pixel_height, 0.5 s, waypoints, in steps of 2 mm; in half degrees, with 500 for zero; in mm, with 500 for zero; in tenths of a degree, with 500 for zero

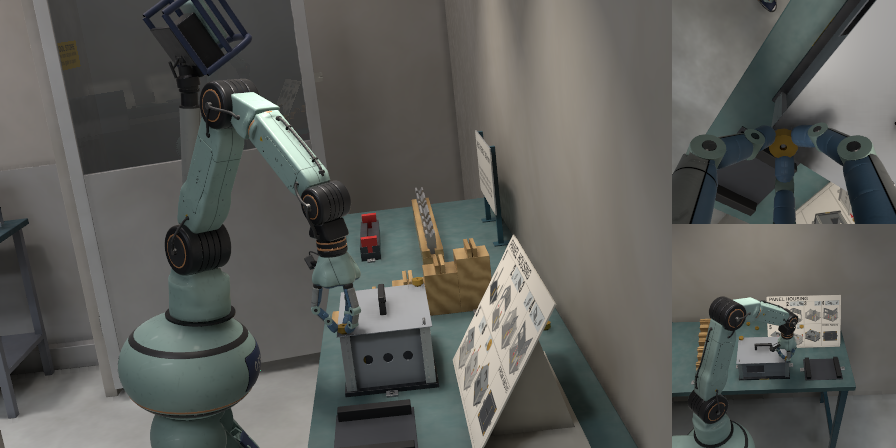R -70 626 1669, 0 100 0, 100 0 9, 18, tips 0 -17 146, 15 8 146, -15 9 146. Base. Camera 1636, -3 24 97, 99 13 0

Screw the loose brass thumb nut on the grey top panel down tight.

R342323506500623500486t500516492i479490487m520487487 B500500500
